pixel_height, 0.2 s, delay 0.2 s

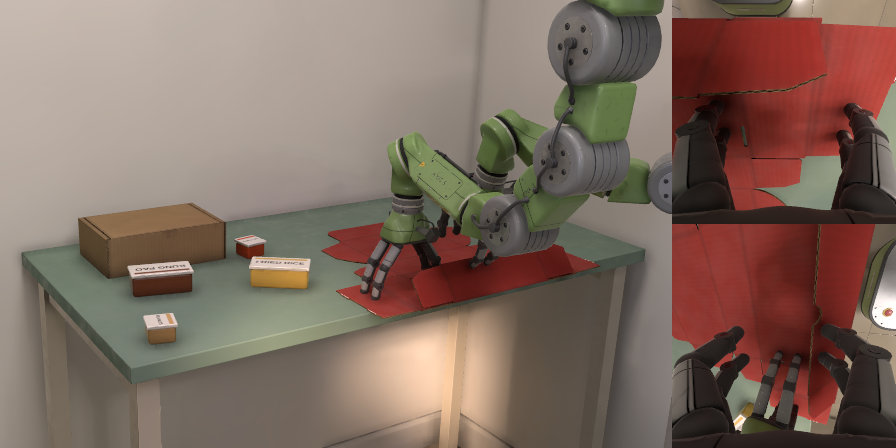R 274 557 1687, -18 94 28, 51 33 -79, 85, tips 19 -52 147, 18 49 147, -18 50 147, -18 -52 147. L 149 620 1627, -1 100 1, -84 0 -54, 126, tips 18 75 146, 18 -75 146, -18 -75 146, -18 75 146. Base. Camera 634, 1 30 96, 100 -3 0

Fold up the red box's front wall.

R463218123492498495541t500481501i500532497m500530498r500478500 L402288005499501499493t500495502i500503502m500503501r500496501
